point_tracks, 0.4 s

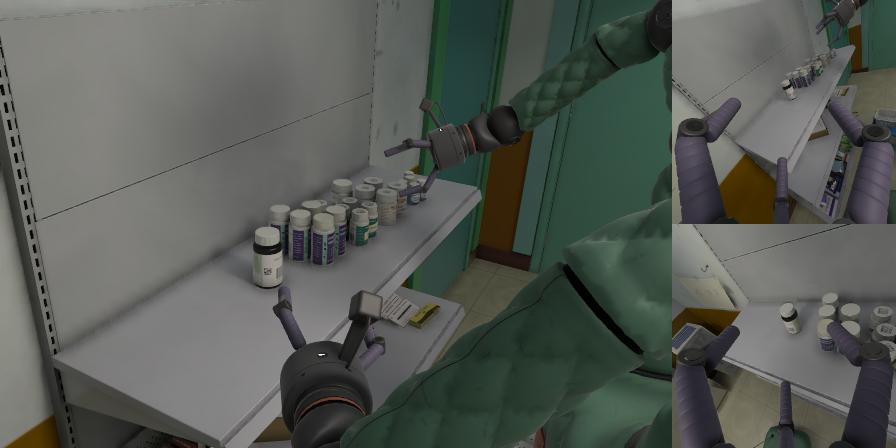R 108 -113 1198, -94 33 10, -11 -57 82, 102. L -26 117 668, -13 -35 93, 99 -9 10, 102. Camera 656, 3 -91 -42
0: (445.3, 146.3, 1.186)
1: (394.5, 182.3, 1.148)
2: (383.2, 152.8, 1.248)
10: (324.3, 392.7, 0.557)
11: (365.7, 321.2, 0.674)
12: (258.1, 332.9, 0.662)

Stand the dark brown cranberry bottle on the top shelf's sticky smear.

0: (392.2, 165.6, 1.164)
1: (347.9, 217.4, 1.153)
2: (338.1, 180.3, 1.244)
10: (324.1, 392.8, 0.557)
11: (365.5, 321.4, 0.674)
12: (257.9, 332.9, 0.662)
